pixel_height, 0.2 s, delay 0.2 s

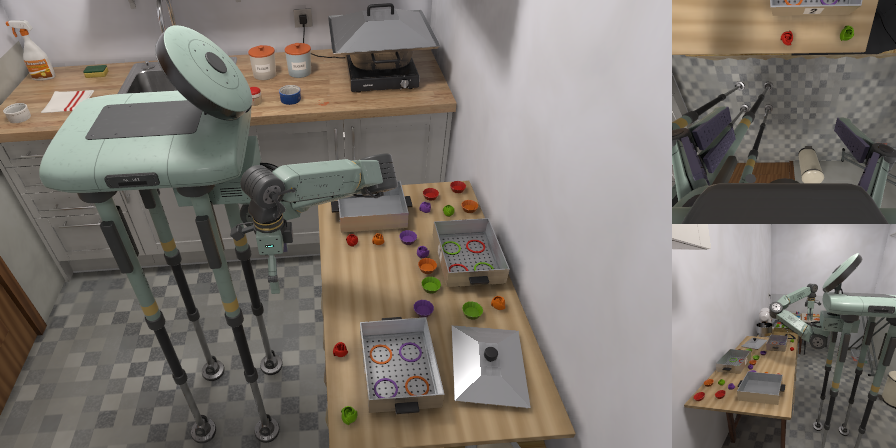R -174 866 822, 0 100 0, 4 0 -100, 120. Base. Camera 1311, -3 66 75, 100 4 0

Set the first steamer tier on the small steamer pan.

R284268439500492500500
